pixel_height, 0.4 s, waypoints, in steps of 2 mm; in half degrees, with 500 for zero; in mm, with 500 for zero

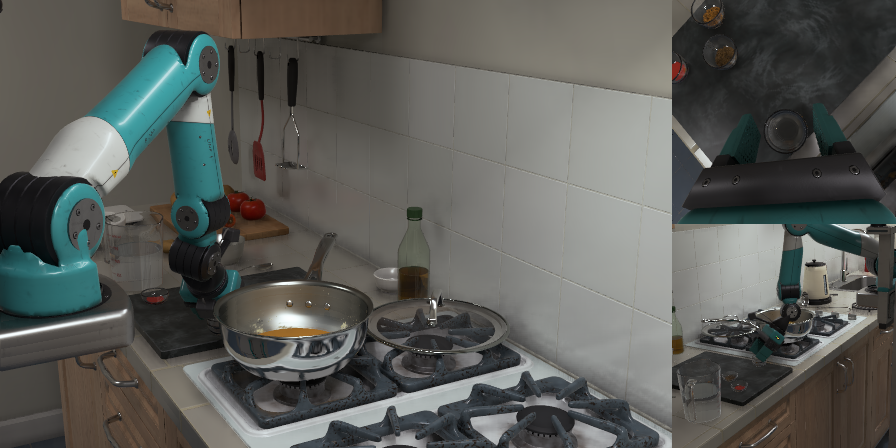R -205 582 1505, 12 73 67, 98 0 -18, 66. Camera 1552, 0 27 96, 100 1 0

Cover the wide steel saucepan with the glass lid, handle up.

R221295497
